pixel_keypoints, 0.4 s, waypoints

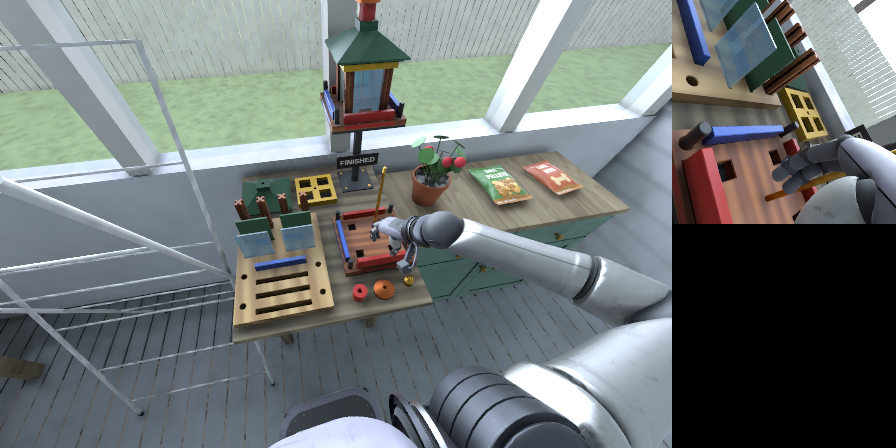R 125 53 636, 0 56 83, -63 -65 43, 45, tips 12 11 105, 20 69 105, 5 69 105, -8 34 55. Base. Head -15 51. Camera 1440, 0 -63 -78

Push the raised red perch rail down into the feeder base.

R555496505558542515533522502t500500500i500500500m500499501r500500499 B500500500
